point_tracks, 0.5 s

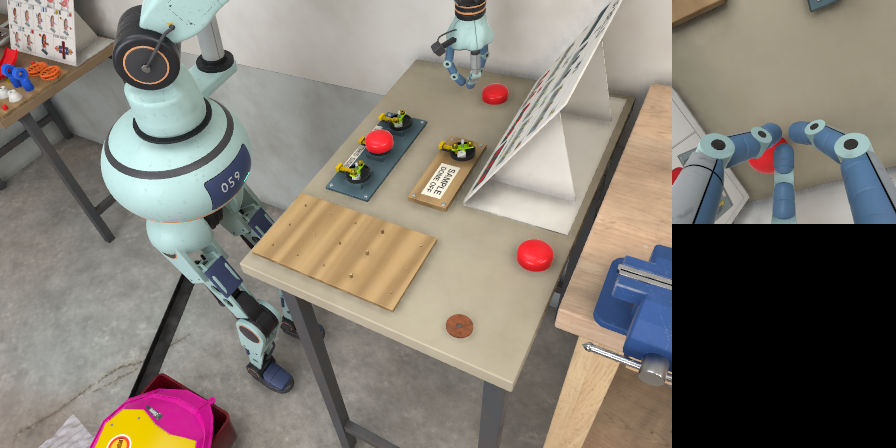R 288 -313 1175, 16 68 72, -13 -71 69, 9, tips 0 -11 147, 12 7 147, -12 7 147. Base. Camera 744, -16 -67 -72
0: (468.9, 26.7, 1.088)
1: (469.8, 82.1, 1.164)
2: (465.7, 75.0, 1.185)
3: (0.000, -0.011, 0.147)
4: (0.012, 0.007, 0.147)
5: (-0.012, 0.007, 0.147)
base: (0.000, 0.000, 0.000)

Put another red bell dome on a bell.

0: (470.7, 22.7, 1.084)
1: (474.1, 82.8, 1.148)
2: (464.9, 67.6, 1.192)
3: (0.000, -0.032, 0.147)
4: (0.030, 0.018, 0.146)
5: (-0.030, 0.017, 0.147)
